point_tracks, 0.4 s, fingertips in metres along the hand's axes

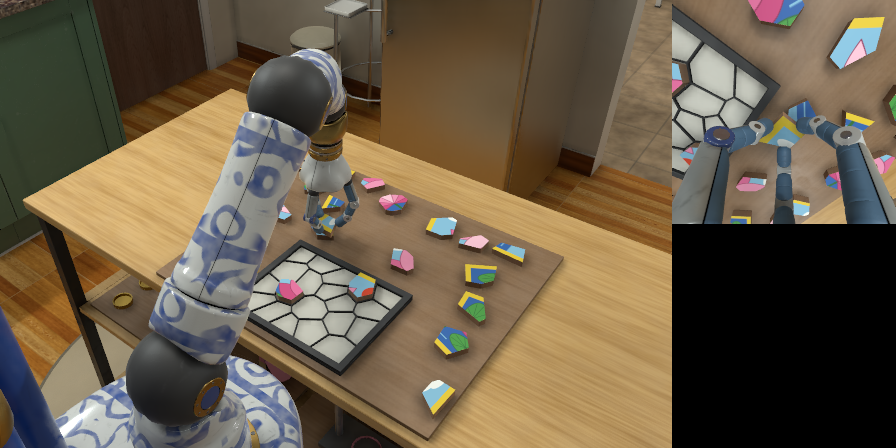R -19 -8 1234, 0 77 64, 51 -55 66, 32, tips 0 -23 147, 21 12 147, -21 12 147. Base. Camera 828, -2 -78 -62
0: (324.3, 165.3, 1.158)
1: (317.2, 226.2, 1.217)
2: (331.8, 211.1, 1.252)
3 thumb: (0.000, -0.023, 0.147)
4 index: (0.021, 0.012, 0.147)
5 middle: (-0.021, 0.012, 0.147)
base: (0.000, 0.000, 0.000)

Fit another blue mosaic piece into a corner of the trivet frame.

0: (311.7, 173.6, 1.137)
1: (303.2, 228.2, 1.212)
2: (322.8, 224.5, 1.220)
3 thumb: (0.000, -0.014, 0.144)
4 index: (0.009, 0.007, 0.142)
5 middle: (-0.011, 0.006, 0.142)
